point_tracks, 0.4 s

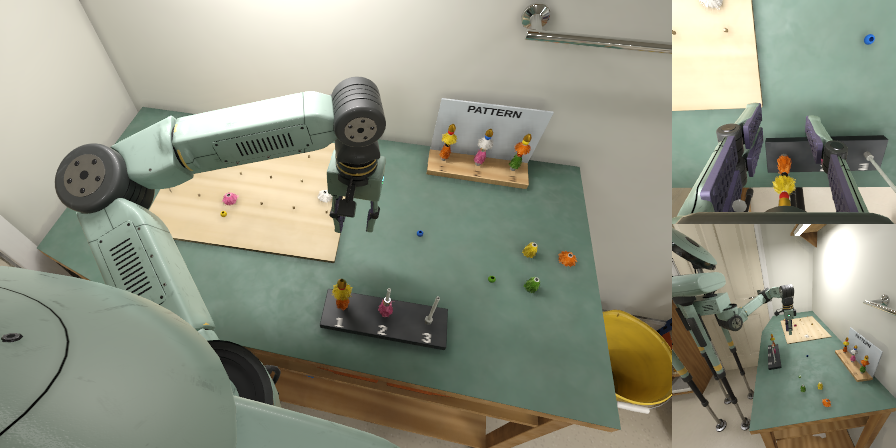R 35 -7 742, 3 58 82, 97 17 -15, 43. Base. Camera 738, -2 -57 -82
0: (355.3, 174.9, 0.644)
1: (337.5, 216.3, 0.747)
2: (371.4, 222.1, 0.738)
base: (0.000, 0.000, 0.000)

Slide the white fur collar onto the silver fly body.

0: (332.6, 150.7, 0.727)
1: (319.3, 190.6, 0.831)
2: (349.6, 195.5, 0.822)
